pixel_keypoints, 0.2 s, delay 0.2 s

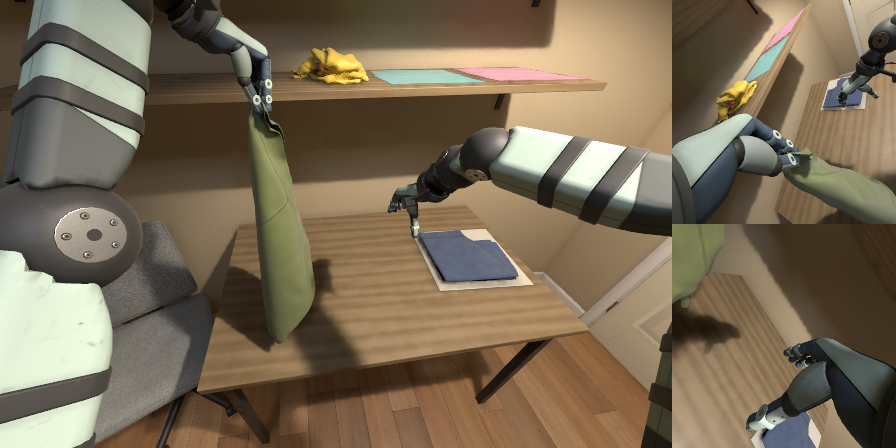R 156 -8 584, 0 79 62, -33 -58 74, 81, tips 13 -11 103, 18 89 104, 3 90 105, -10 90 102. L -118 -192 403, 14 80 59, -52 57 -64, 0, tips 11 -31 105, 18 -41 105, 3 -41 106, -11 -38 102. Base. Head -5 38. Camera 1515, 0 -79 -62

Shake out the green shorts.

R575424500t500500500i500501499m500501500r500500500 L398177498t506465482i497521489m501511493r500500500 B500500500
